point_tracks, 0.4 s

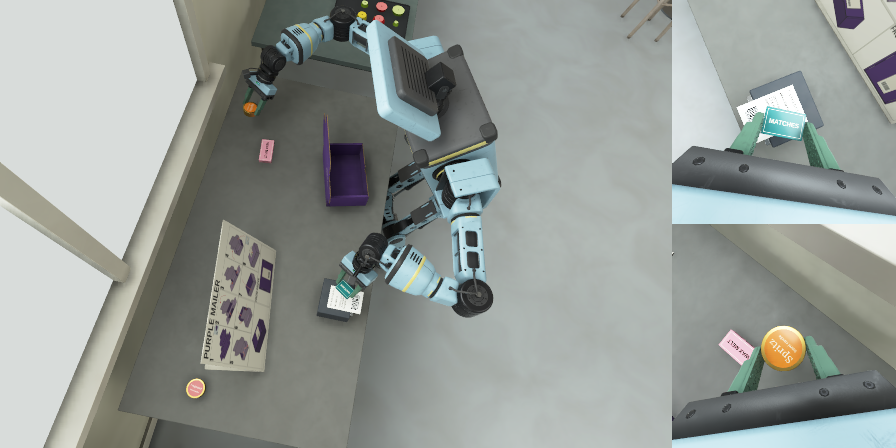R -325 -451 1608, -49 67 56, -69 -69 22, 57. L 35 204 1353, -36 64 68, -70 -66 26, 55. Base. Camera 1464, 9 -39 -92
0: (262.9, 79.1, 1.540)
1: (257.2, 112.2, 1.599)
2: (244.3, 99.7, 1.616)
10: (360.4, 264.6, 1.271)
11: (337.5, 277.9, 1.362)
12: (353.9, 294.1, 1.343)
base: (0.000, 0.000, 0.000)

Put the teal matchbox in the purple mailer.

0: (262.9, 79.0, 1.540)
1: (256.8, 111.8, 1.599)
2: (244.7, 100.1, 1.615)
10: (361.2, 228.7, 1.301)
11: (339.3, 240.0, 1.399)
12: (351.0, 257.5, 1.376)
